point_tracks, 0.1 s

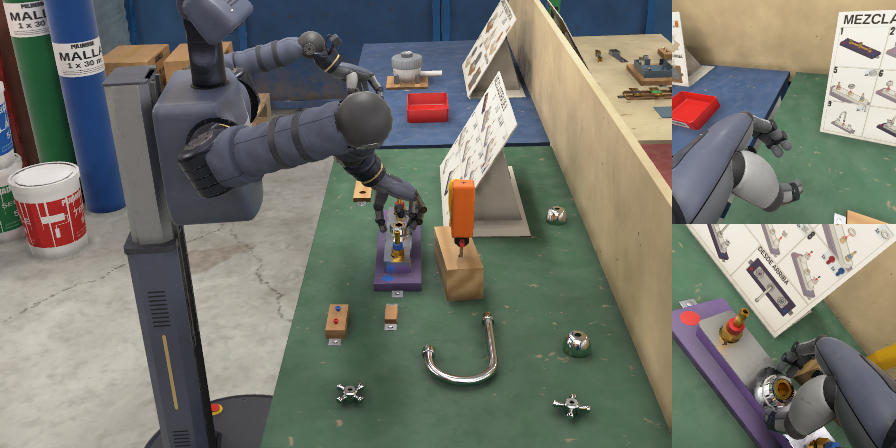R 135 1 1762, 5 90 42, 96 -16 21, 49, tips 15 15 124, 24 78 125, 6 79 125, -10 40 66, -21 39 59. L 89 -319 2181, 30 95 -2, -86 26 -43, 38, tips 15 -21 124, 23 -74 125, 6 -73 126, -10 -41 66, -21 -39 60. Base. Camera 838, -6 -90 -43
0: (395.7, 172.2, 1.712)
1: (382.0, 226.1, 1.755)
2: (411.9, 221.1, 1.770)
3: (0.015, 0.015, 0.124)
4: (0.024, 0.078, 0.125)
5: (0.006, 0.079, 0.125)
6: (-0.010, 0.040, 0.066)
7: (-0.021, 0.039, 0.059)
10: (354.6, 62.1, 2.183)
11: (358.9, 106.7, 2.168)
12: (377.0, 102.4, 2.193)
13: (0.015, -0.021, 0.124)
14: (0.023, -0.074, 0.125)
15: (0.006, -0.073, 0.126)
16: (-0.010, -0.041, 0.066)
17: (-0.021, -0.039, 0.060)
base: (0.000, 0.000, 0.000)

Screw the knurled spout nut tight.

0: (396.1, 172.8, 1.709)
1: (386.0, 229.1, 1.741)
2: (408.6, 218.9, 1.780)
5: (0.006, 0.078, 0.125)
10: (354.7, 62.2, 2.182)
11: (359.0, 106.8, 2.168)
12: (377.1, 102.5, 2.193)
13: (0.016, -0.021, 0.124)
16: (-0.010, -0.040, 0.065)
17: (-0.021, -0.039, 0.059)
